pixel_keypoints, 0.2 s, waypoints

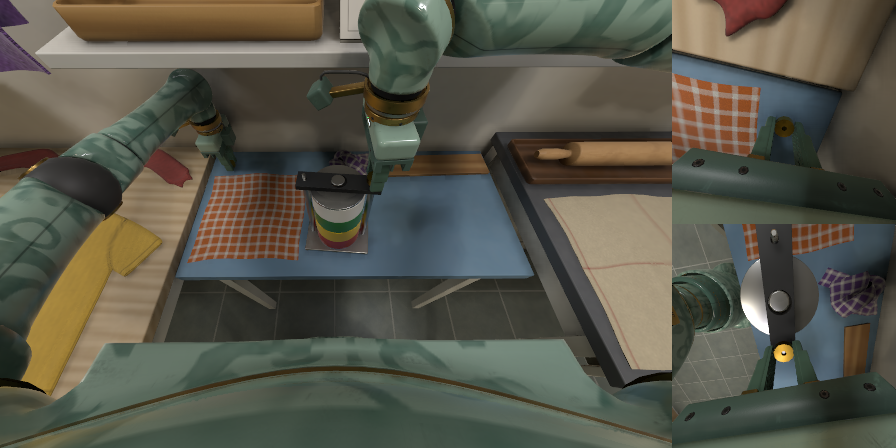R 66 -78 372, 0 48 88, -8 -87 48, 24. L -309 -179 657, 0 48 88, 0 -88 48, 24. Base. Camera 504, 0 -48 -88

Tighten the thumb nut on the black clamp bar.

R552329503540448494535409509 L374355501396401497393414504 B500500500
